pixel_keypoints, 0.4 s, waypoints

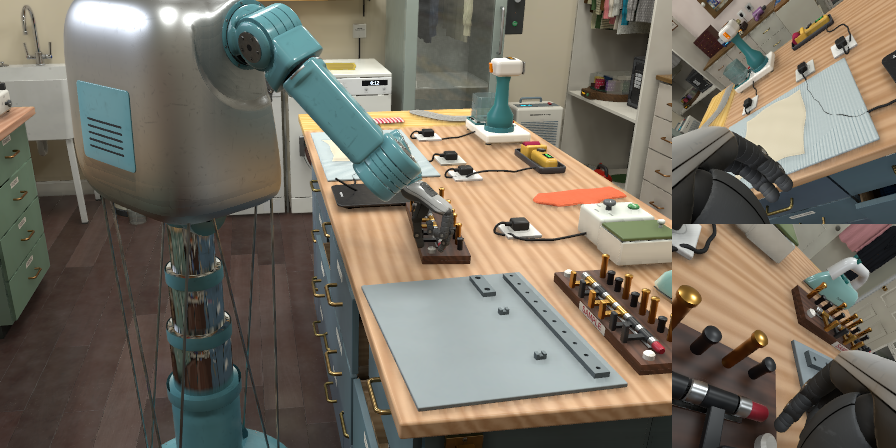R 206 43 1475, -5 97 24, 87 16 -47, 18, tips 15 23 124, 15 69 125, 7 43 72. L -230 -340 1943, 1 93 37, -84 21 -50, 60, tips 15 -9 125, 21 -84 126, 4 -85 125. Base. Camera 632, 0 -93 -37

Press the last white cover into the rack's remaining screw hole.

R598442484588519494602523496t500506500i500496500m500500502 L417257500405323499432318501t500500500i500500500m500500500 B500500500
